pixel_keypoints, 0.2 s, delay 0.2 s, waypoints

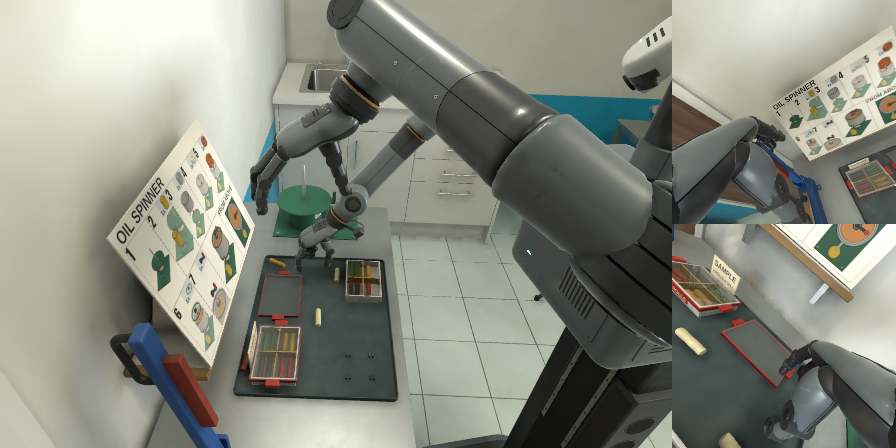R -64 111 1205, -7 82 57, -98 5 -19, 41, tips 17 7 124, 27 85 125, 6 43 75, -13 40 67. L -45 -47 606, -3 81 59, 98 -8 16, 96, tips 17 13 122, 29 -106 123, 6 -107 125, -18 -107 121. Camera 859, 3 -81 -59

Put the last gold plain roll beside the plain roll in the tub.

R476504502487555502463557503t500500500i499501500m500500500r500500500 L466327500507445500426453500
